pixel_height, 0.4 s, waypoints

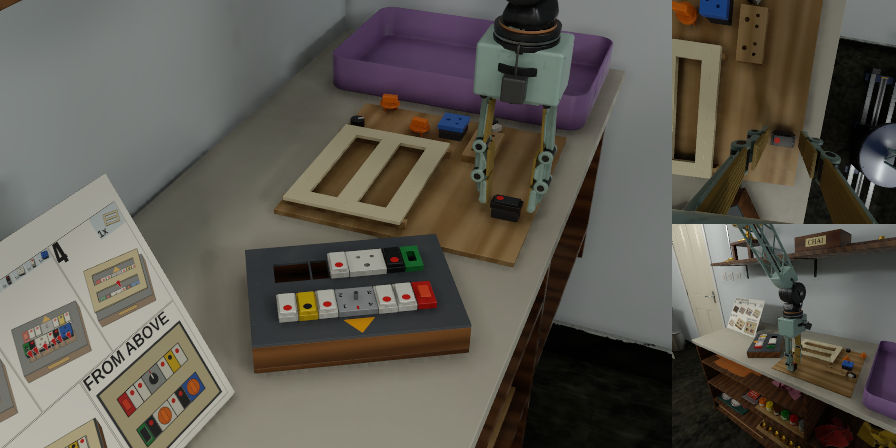R 253 703 1132, 0 100 0, 92 0 -39, 59. Base. Camera 758, -1 56 83, 100 1 0

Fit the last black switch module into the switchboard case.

R509188055500500500477 B500500500
